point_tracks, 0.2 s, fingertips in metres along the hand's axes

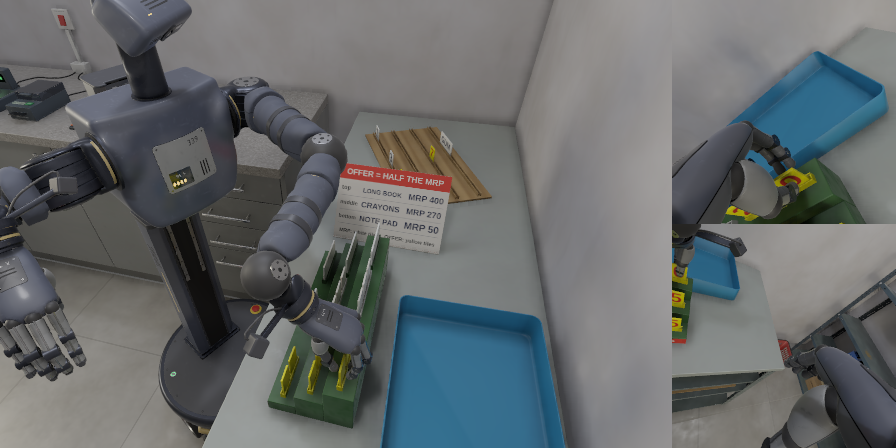R -386 153 573, 1 76 65, 61 51 -60, 96, tips 15 -12 123, 21 106 124, 4 106 125, -13 107 122, -28 104 102. L 10 243 685, 8 76 64, -97 -9 23, 15, tips 15 -32 124, 23 -62 126, 6 -62 126, -10 -40 61, -22 -41 54. Base. Camera 1641, -1 -76 -66
0: (19.4, 274.1, 0.495)
1: (55.8, 305.1, 0.608)
2: (72.9, 360.0, 0.538)
3 thumb: (0.015, -0.012, 0.123)
4 index: (0.021, 0.106, 0.124)
5 middle: (0.004, 0.106, 0.125)
6 ring: (-0.013, 0.107, 0.122)
7 little: (-0.028, 0.104, 0.102)
10: (335.4, 323.6, 0.608)
11: (331.2, 364.3, 0.689)
12: (351.2, 367.8, 0.681)
13 thumb: (0.015, -0.032, 0.124)
14 index: (0.023, -0.062, 0.126)
15 middle: (0.006, -0.062, 0.126)
16 ring: (-0.010, -0.040, 0.061)
17 little: (-0.022, -0.041, 0.054)
base: (0.000, 0.000, 0.000)

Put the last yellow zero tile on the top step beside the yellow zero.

10: (333.1, 310.9, 0.589)
11: (328.8, 354.3, 0.670)
12: (349.9, 357.9, 0.662)
13 thumb: (0.015, -0.031, 0.124)
14 index: (0.023, -0.063, 0.126)
16 ring: (-0.010, -0.040, 0.063)
17 little: (-0.021, -0.039, 0.057)
